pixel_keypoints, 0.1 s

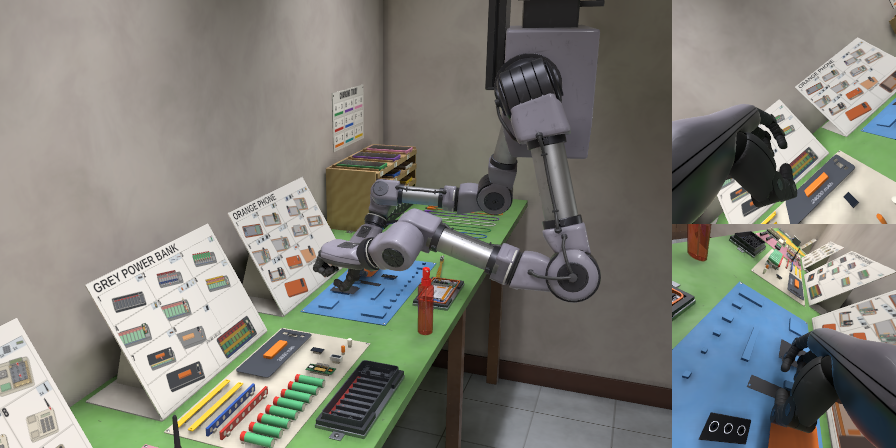R 90 142 1997, 2 95 30, -62 24 -74, 13, tips 16 27 108, 23 66 110, 5 43 74, -11 40 66, -27 37 60. L -15 120 1489, -37 74 56, 69 62 -36, 10, tips 16 -29 108, 22 -64 110, 5 -43 74, -11 -40 66, -27 -37 59. Base. Camera 758, -2 -95 -30

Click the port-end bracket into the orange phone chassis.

R530523502534579502527585502t500500500i500500500m500500500r500500500l500501500 L514521500498590499486573501t500501500i500500500m500500500r500500500l500499500
